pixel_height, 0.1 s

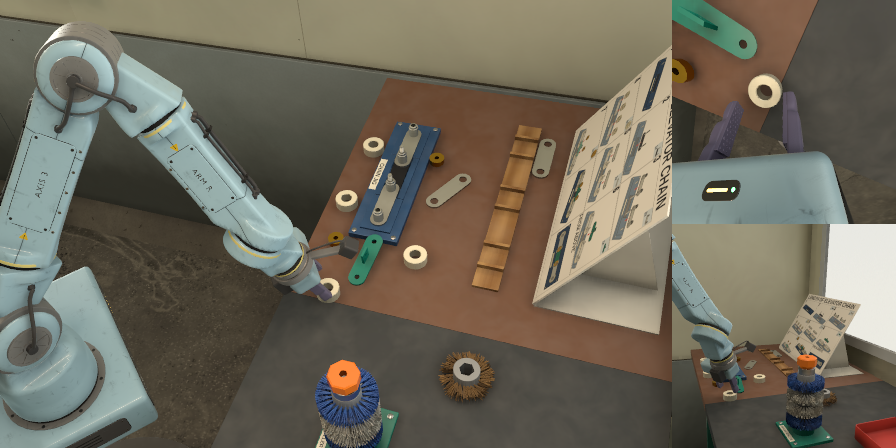R -123 1013 740, 38 92 11, 28 0 -96, 49. Base. Camera 1056, -8 75 66, 99 10 0

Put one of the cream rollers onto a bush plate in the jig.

R325292035500500500499
